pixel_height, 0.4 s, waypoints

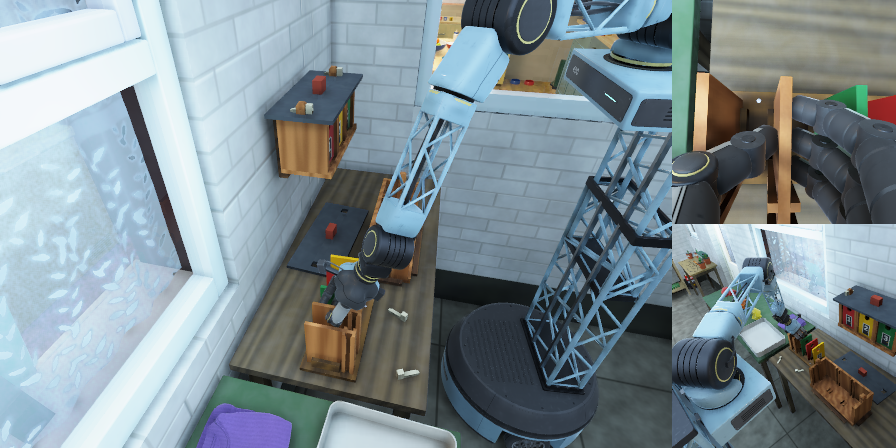R -8 768 641, -40 90 16, 27 -5 96, 3, tips 0 -15 175, 30 12 178, 0 12 178, -30 11 178. Base. Camera 923, 0 61 79, 100 0 0

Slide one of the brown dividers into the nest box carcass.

R332290228500500500497t500527486i500486494m500486494r500487494 B500500500
